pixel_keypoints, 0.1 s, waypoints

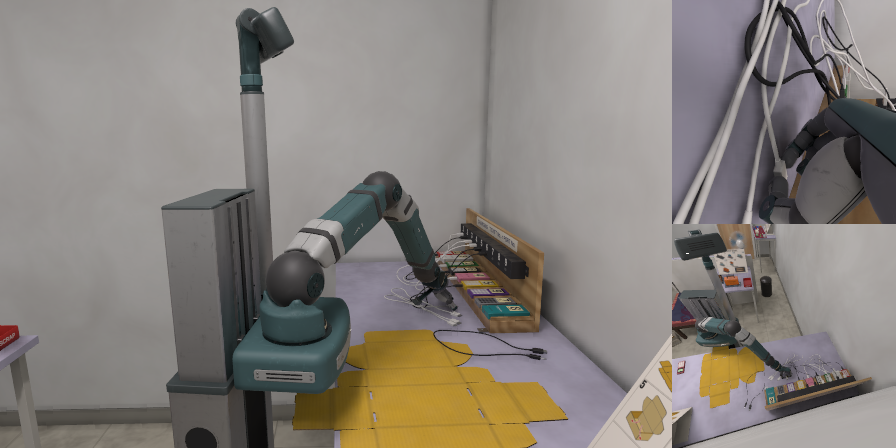R 386 272 1506, 66 73 18, -4 -20 98, 5, tips 17 31 106, 18 58 108, 6 44 74. Base. Camera 580, -3 -98 -20

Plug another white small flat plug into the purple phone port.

R594570497616610500615608493t502518490i503484490m500500497 B500500500
